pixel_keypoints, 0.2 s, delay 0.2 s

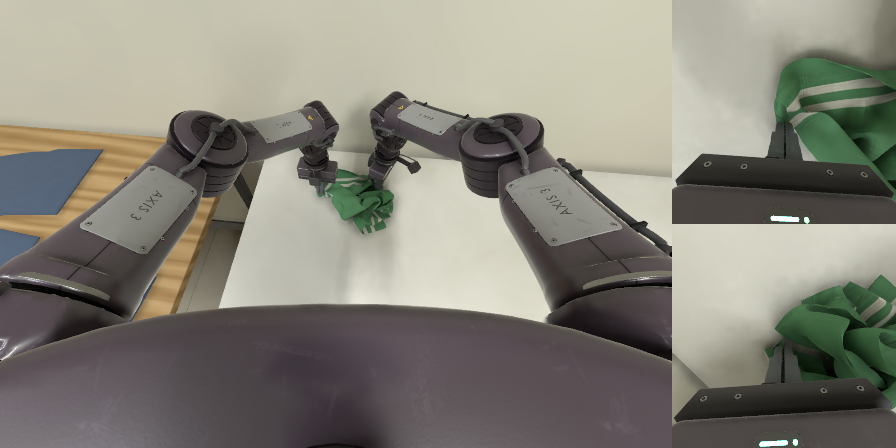R 140 -129 821, 0 46 89, -52 76 -40, 2. L -50 -112 814, 3 47 88, 98 16 -12, 0. Base. Head 0 62. Camera 1482, 0 -47 -88

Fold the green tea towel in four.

R548401502543437500541440504 L481411502490450501481448502 B500500500
